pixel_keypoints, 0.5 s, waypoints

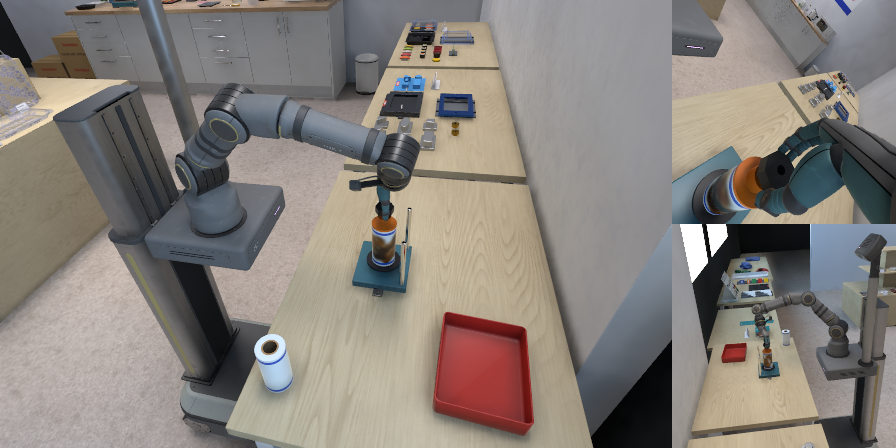R 109 -36 859, 6 78 62, 3 -63 78, 46, tips 13 10 104, 17 69 105, 4 68 105. Base. Camera 708, -6 -78 -63

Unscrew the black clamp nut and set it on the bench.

R548404501534481520559468483t500500500i500500500 B500500500
